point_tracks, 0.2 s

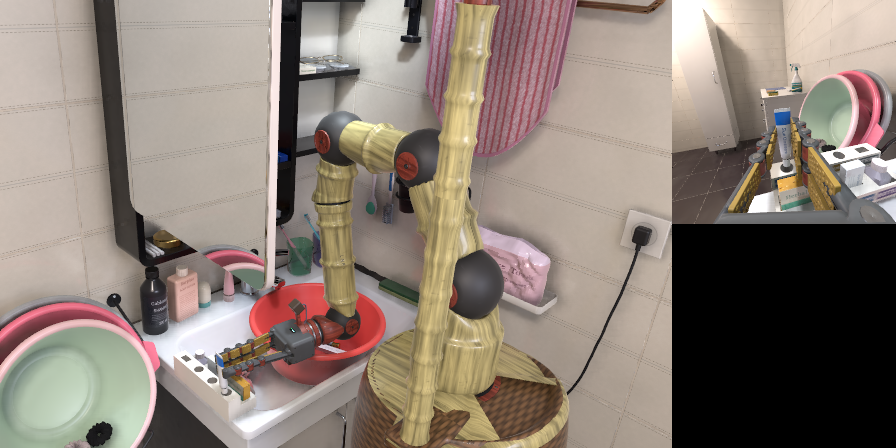R -217 288 1214, -84 25 -49, -55 -34 77, 21. Camera 971, 6 -91 -40
0: (279.9, 344.6, 1.272)
1: (231.8, 370.6, 1.198)
2: (223.5, 359.9, 1.230)

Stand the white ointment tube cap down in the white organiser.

0: (280.3, 346.4, 1.274)
1: (231.7, 371.7, 1.202)
2: (224.5, 362.5, 1.229)
